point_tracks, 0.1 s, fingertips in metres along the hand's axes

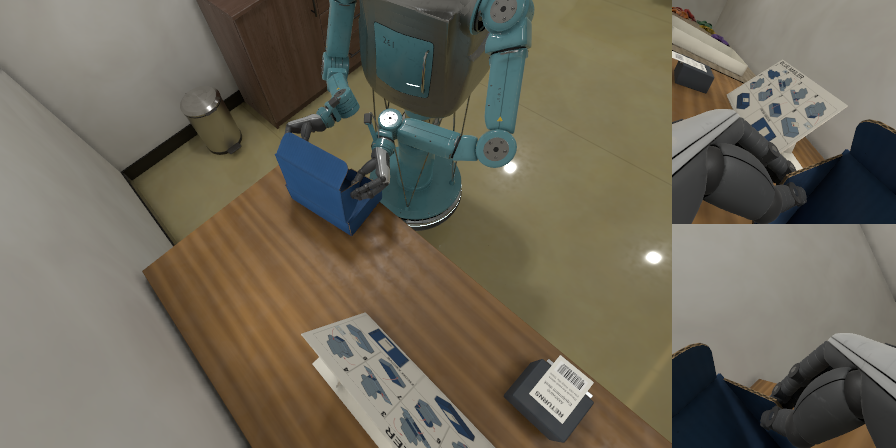R -132 -205 1018, -31 94 -17, -93 -25 27, 0, tips 18 39 124, 22 51 125, 8 52 125. L 49 -84 925, -78 62 7, -53 -71 47, 0, tips 17 -39 124, 21 -52 126, 9 -52 126. Base. Camera 960, -14 -46 -88
0: (302.7, 115.6, 1.038)
1: (292.5, 152.8, 1.015)
2: (286.3, 151.5, 1.021)
3 thumb: (0.018, 0.039, 0.124)
4 index: (0.022, 0.051, 0.125)
5 middle: (0.008, 0.052, 0.125)
10: (389.4, 162.1, 0.917)
11: (351.4, 188.5, 0.930)
12: (355.5, 193.6, 0.921)
13 thumb: (0.017, -0.039, 0.124)
14 index: (0.021, -0.052, 0.126)
15 middle: (0.009, -0.052, 0.126)
base: (0.000, 0.000, 0.000)

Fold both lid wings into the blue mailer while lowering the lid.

0: (311.3, 117.0, 1.047)
1: (300.1, 154.0, 1.026)
2: (294.1, 152.4, 1.032)
3 thumb: (0.022, 0.074, 0.104)
4 index: (0.019, 0.029, 0.113)
5 middle: (0.005, 0.037, 0.117)
10: (388.2, 157.6, 0.939)
11: (351.9, 184.7, 0.951)
12: (356.3, 189.5, 0.941)
13 thumb: (0.021, -0.075, 0.104)
14 index: (0.018, -0.025, 0.111)
15 middle: (0.005, -0.037, 0.117)
